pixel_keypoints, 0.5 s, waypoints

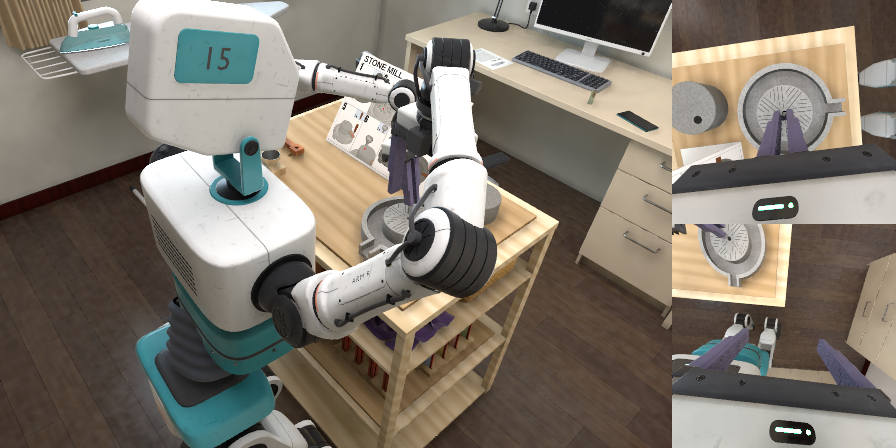R 147 -31 904, -4 76 65, 60 54 -59, 128. L 187 -63 1298, 14 86 49, -75 41 -52, 11. Base. Camera 1780, 4 -76 -65

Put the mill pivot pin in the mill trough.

R595383500 L571398504571467506577462501 B500500500
